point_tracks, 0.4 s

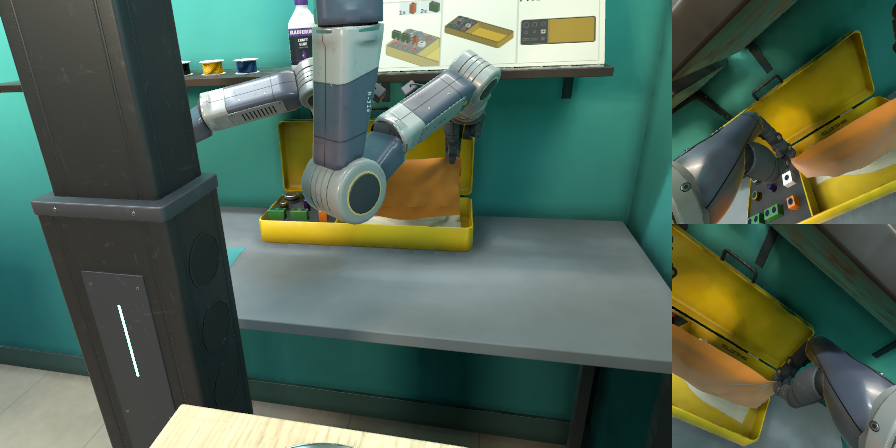R 240 -145 1010, 5 79 61, 21 -61 77, 0, tips 14 34 124, 22 46 124, 6 48 125, -10 43 56, -22 41 51. L 40 -151 1058, 18 79 58, -21 61 -77, 0, tips 11 -41 122, 24 -46 124, 6 -52 123, -10 -43 56, -22 -42 51. Base. Camera 480, -6 -92 -39
0: (457.1, 97.9, 0.937)
1: (450.9, 155.2, 1.002)
2: (451.1, 150.4, 1.018)
3: (0.014, 0.034, 0.124)
4: (0.022, 0.046, 0.124)
5: (0.006, 0.048, 0.125)
6: (-0.010, 0.043, 0.056)
7: (-0.022, 0.041, 0.051)
10: (343.9, 101.2, 0.988)
11: (352.4, 155.5, 1.050)
12: (354.1, 150.9, 1.065)
13: (0.011, -0.041, 0.122)
14: (0.024, -0.046, 0.124)
15: (0.006, -0.052, 0.123)
16: (-0.010, -0.043, 0.056)
17: (-0.022, -0.042, 0.051)
base: (0.000, 0.000, 0.000)

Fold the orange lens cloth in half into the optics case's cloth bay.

0: (457.7, 97.5, 0.936)
1: (451.1, 154.6, 1.003)
2: (451.4, 149.6, 1.018)
3: (0.016, 0.052, 0.118)
4: (0.021, 0.041, 0.121)
5: (0.005, 0.040, 0.121)
7: (-0.021, 0.041, 0.051)
10: (343.8, 100.7, 0.988)
11: (352.2, 154.8, 1.051)
12: (353.9, 150.1, 1.066)
13: (0.016, -0.051, 0.119)
14: (0.020, -0.038, 0.121)
15: (0.006, -0.052, 0.122)
17: (-0.021, -0.042, 0.051)
